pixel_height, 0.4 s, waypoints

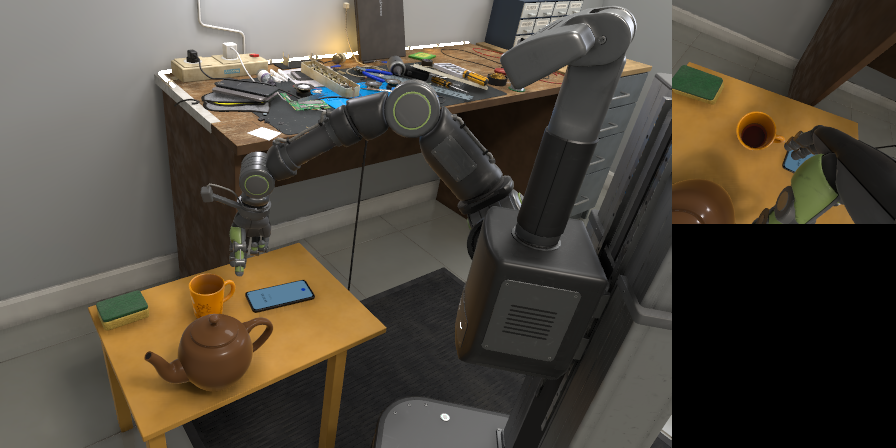R -144 662 864, -2 86 -51, -18 50 85, 83, tips 16 -2 113, 26 100 109, 7 102 115, -12 46 64, -26 44 58. Camera 824, 4 53 85, 100 -8 0

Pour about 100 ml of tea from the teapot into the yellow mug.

R251273152471525508500t500499500i499501500m500500499r500500499l500500500
